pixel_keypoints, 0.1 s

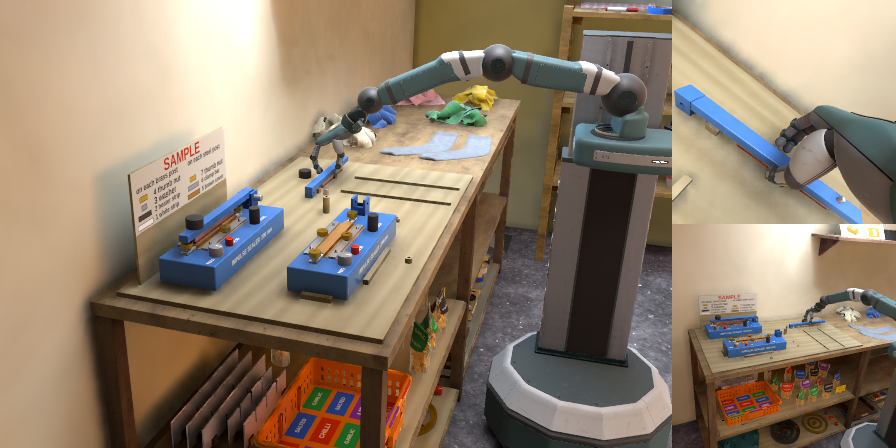R -24 -157 2154, -5 96 26, -95 -13 30, 32, tips 15 23 125, 23 71 126, 6 71 125. Base. Camera 701, 1 -93 -37

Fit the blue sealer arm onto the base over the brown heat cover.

R493358501501421500481418501t500500500i500500500m500500500 B500500500
